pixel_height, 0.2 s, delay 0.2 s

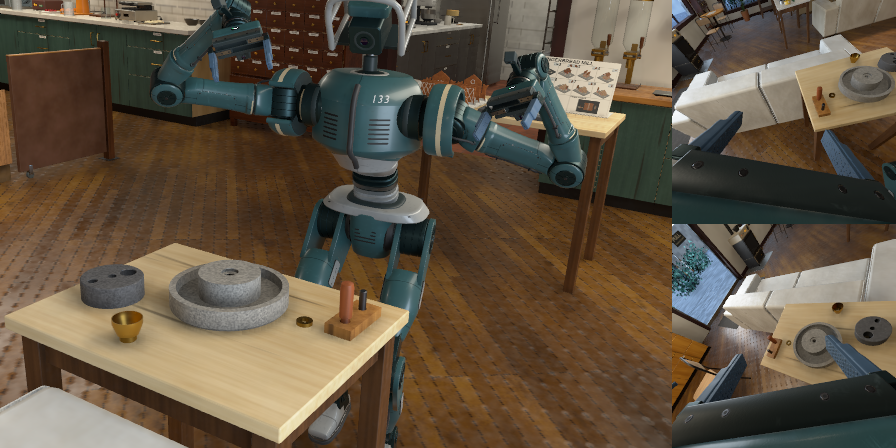R -194 211 1556, 19 56 -80, -96 28 -3, 110. L 364 291 1457, -42 53 -73, -65 38 65, 110. Base. Camera 676, 2 34 94, 100 -5 0

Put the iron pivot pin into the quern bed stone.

R241068465 L500127385 B569444530
